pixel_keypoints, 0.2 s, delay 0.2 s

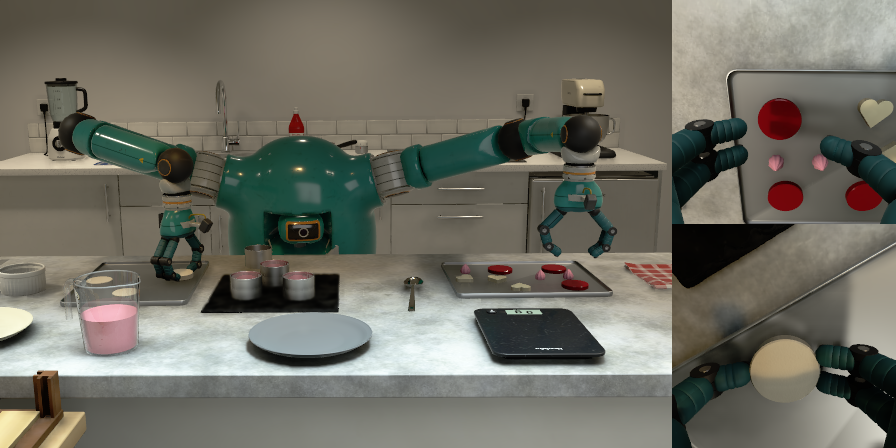R -322 111 1630, 1 98 20, -43 19 -88, 45, tips 0 -32 130, 12 30 130, -12 31 131. L 466 59 1523, 1 98 20, -100 1 4, 54, tips 0 36 133, 12 -35 134, -12 -35 134. Base. Camera 448, -1 -98 -21

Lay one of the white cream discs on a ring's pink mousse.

R357460483367541481350551484t500501500i500498499m500497499 L739453500719544500755544500t500500500i500500500m500500500 B500500500
